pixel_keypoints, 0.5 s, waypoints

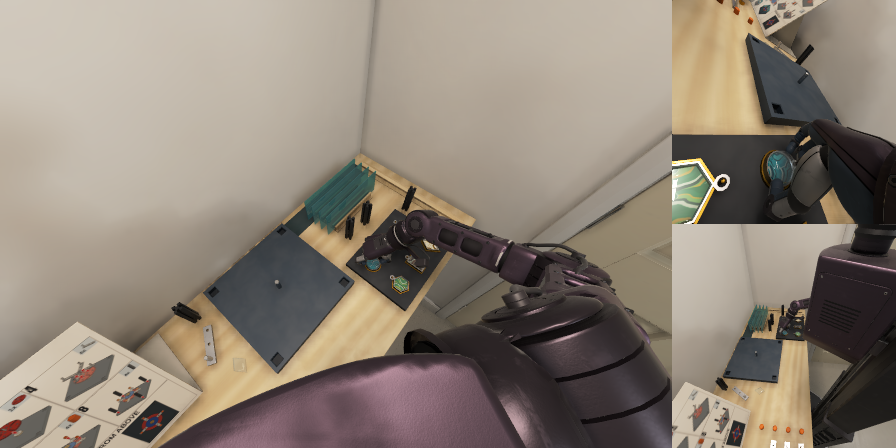R 102 110 735, 0 53 85, -100 7 -4, 23, tips 14 15 90, 14 63 91, 5 38 52, -8 35 47, -18 35 43. Base. Camera 1554, 0 -53 -85

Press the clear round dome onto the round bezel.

R542522484545552487526554486t500500500i500501500m500499507r500499505l500498505 B500500500
